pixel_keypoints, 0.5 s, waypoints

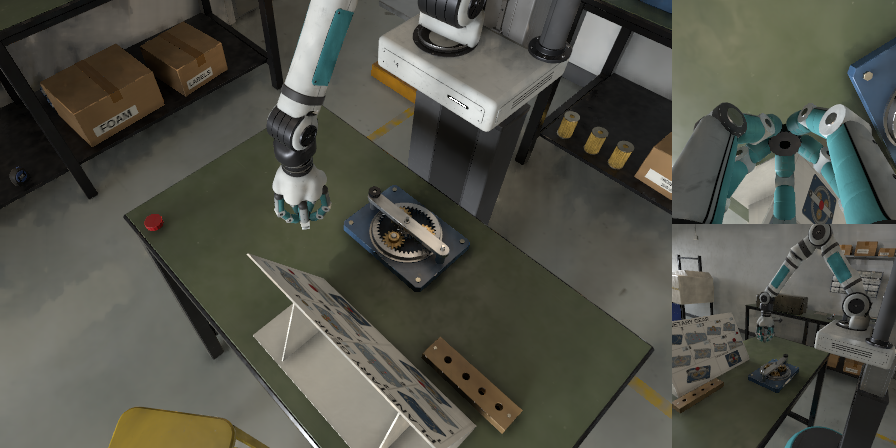R -68 -21 1086, 3 59 81, 69 57 -44, 20, tips 0 -17 145, 17 -6 145, 11 16 146, -10 16 146, -17 -5 146. Base. Camera 1839, -3 -59 -81

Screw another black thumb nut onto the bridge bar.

R558448472544501470567507479t500527481i464515468m477466465r522464464l537516466 B500500500
